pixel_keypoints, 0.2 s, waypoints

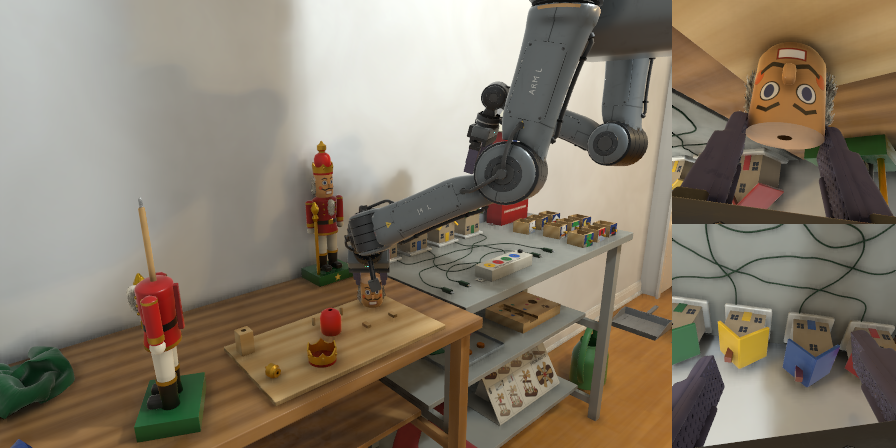R 422 -178 1367, -12 87 48, -59 33 -74, 94. L 88 136 1137, 11 56 82, -99 1 13, 53. Base. Camera 520, -5 -96 -27

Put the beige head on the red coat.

R649353500 L531532495521570495546569496 B500500500
